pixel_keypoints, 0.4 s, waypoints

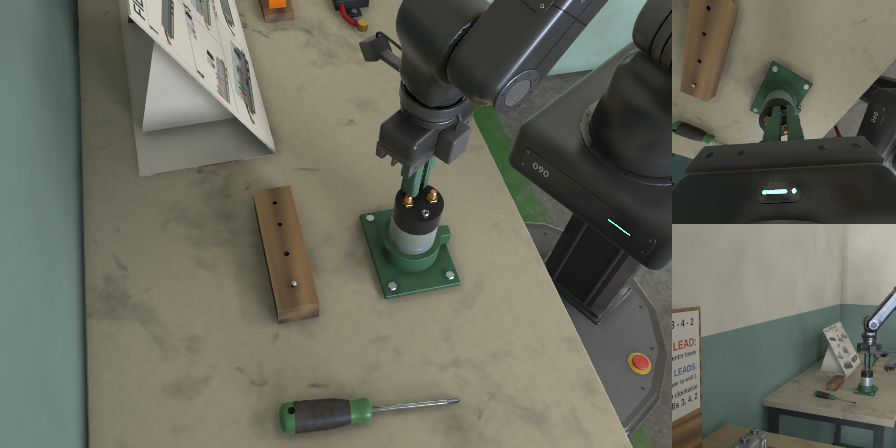R 94 -51 790, -3 58 82, 68 -58 44, 8. Camera 731, 4 -58 -82

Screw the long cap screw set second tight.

R593326499569434507586436491
